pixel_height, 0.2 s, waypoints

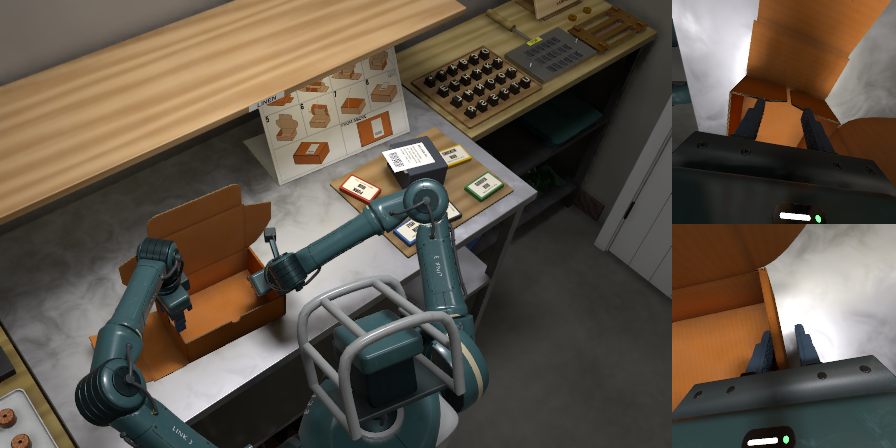R -65 1338 994, -24 82 53, 84 -10 54, 31. L -249 1294 853, 3 100 3, -63 -1 77, 51. Base. Camera 1377, 5 75 65, 100 -7 0

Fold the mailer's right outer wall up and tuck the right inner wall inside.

R267276036500501498499 L172318073500500500501 B500500500
